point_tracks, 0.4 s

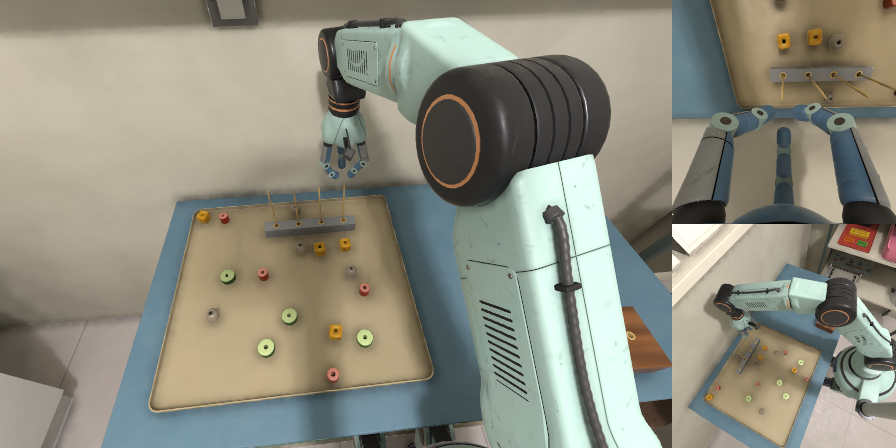R 15 -125 691, 0 62 79, -91 -33 26, 23, tips 0 -20 147, 17 10 147, -17 10 146. Base. Camera 1469, 0 -62 -79
0: (342.7, 122.0, 0.596)
1: (350.5, 171.0, 0.685)
2: (333.1, 165.7, 0.696)
3: (0.000, -0.020, 0.147)
4: (0.017, 0.010, 0.147)
5: (-0.017, 0.010, 0.146)
base: (0.000, 0.000, 0.000)

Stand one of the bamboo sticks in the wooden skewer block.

0: (344.7, 142.4, 0.619)
1: (350.5, 186.7, 0.709)
2: (336.6, 182.3, 0.718)
3: (0.000, -0.016, 0.146)
4: (0.013, 0.008, 0.146)
5: (-0.013, 0.008, 0.145)
